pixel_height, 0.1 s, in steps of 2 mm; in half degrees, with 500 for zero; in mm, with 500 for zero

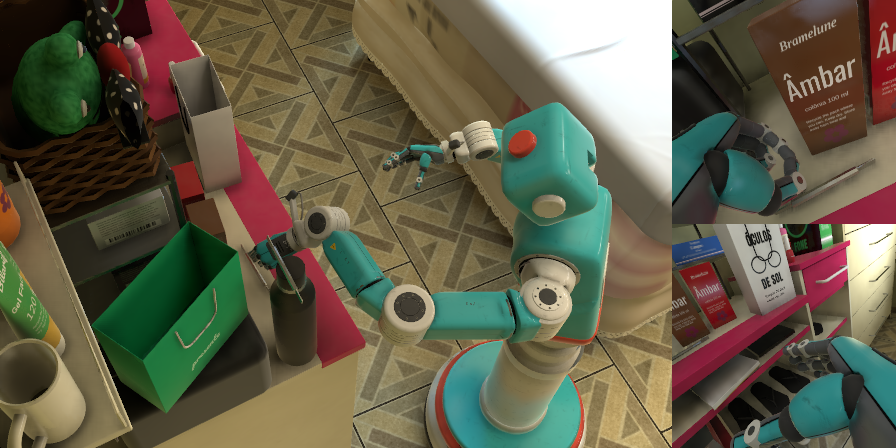R 143 1284 946, -60 36 -71, -75 3 66, 63, tips 10 -8 81, 14 69 82, 3 70 83, -8 70 80, -19 69 68. L -119 1263 762, -35 86 36, 81 9 58, 0, tips 11 -27 72, 13 -34 73, 4 -29 48, -6 -27 43, -14 -26 39. Camera 2095, 1 84 54, 100 -1 0

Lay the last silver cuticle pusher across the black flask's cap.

R401175405500500500500 L258253410500502497501t499507500i499492499m501500501r500500501l500500499
